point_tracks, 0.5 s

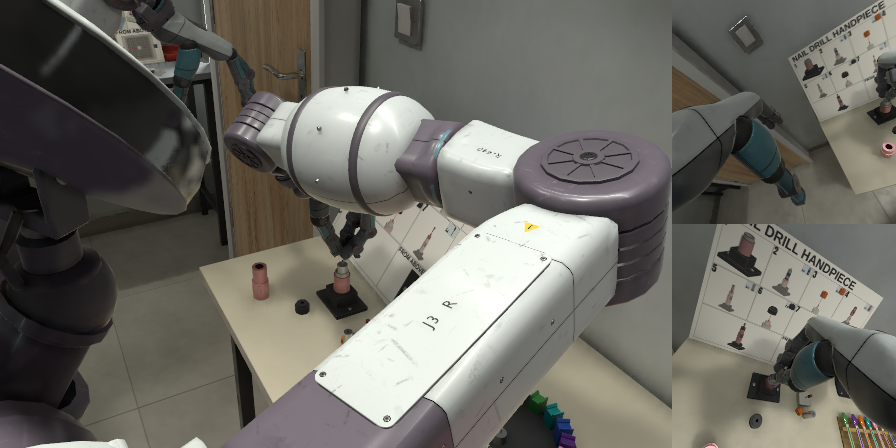R 8 35 948, -1 82 57, 97 -12 20, 0, tips 22 52 153, 33 63 154, 9 63 154. L -219 -207 1040, -1 86 51, -84 27 -48, 119, tips 21 13 152, 30 -130 154, 6 -130 154. Camera 628, 1 -86 -51
0: (341.2, 180.3, 0.880)
1: (333.7, 245.1, 0.946)
2: (345.7, 243.5, 0.950)
3: (0.022, 0.052, 0.153)
4: (0.033, 0.063, 0.154)
5: (0.009, 0.063, 0.154)
10: (204.9, 37.7, 0.979)
11: (174.1, 113.8, 1.006)
12: (247.3, 100.0, 1.073)
13: (0.021, 0.013, 0.152)
14: (0.030, -0.130, 0.154)
15: (0.006, -0.130, 0.154)

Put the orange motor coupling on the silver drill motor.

0: (345.4, 185.7, 0.853)
1: (332.3, 256.7, 0.908)
2: (350.9, 247.9, 0.930)
3: (0.022, 0.038, 0.153)
4: (0.034, 0.078, 0.154)
5: (0.009, 0.078, 0.155)
